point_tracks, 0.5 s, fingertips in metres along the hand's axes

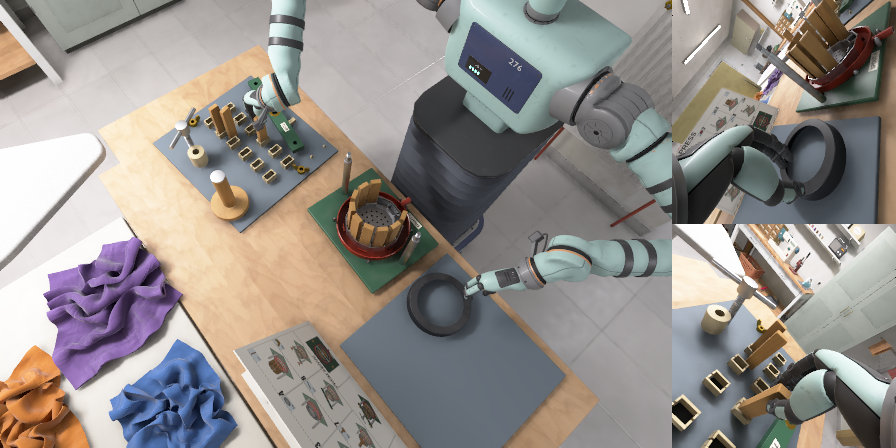R -198 -267 1024, -3 40 92, -72 -65 26, 9, tips 13 27 105, 20 47 106, 6 49 105. L 313 152 884, -13 53 84, 98 -6 19, 26, tips 12 -20 105, 20 -59 105, 5 -58 105. Base. Camera 952, 4 -40 -92
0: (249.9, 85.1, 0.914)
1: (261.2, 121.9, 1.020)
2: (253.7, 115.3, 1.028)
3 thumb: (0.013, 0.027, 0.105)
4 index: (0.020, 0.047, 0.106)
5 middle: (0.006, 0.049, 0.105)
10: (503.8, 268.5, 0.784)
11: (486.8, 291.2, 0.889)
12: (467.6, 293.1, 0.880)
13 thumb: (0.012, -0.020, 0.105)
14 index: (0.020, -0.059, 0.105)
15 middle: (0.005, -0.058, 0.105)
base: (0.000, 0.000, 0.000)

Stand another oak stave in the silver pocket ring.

0: (248.4, 78.4, 0.896)
1: (259.0, 115.6, 1.003)
2: (253.7, 111.0, 1.008)
3 thumb: (0.014, 0.041, 0.101)
4 index: (0.018, 0.039, 0.103)
5 middle: (0.005, 0.045, 0.103)
10: (503.8, 268.5, 0.784)
11: (486.9, 291.2, 0.889)
12: (467.7, 293.2, 0.880)
13 thumb: (0.013, -0.020, 0.105)
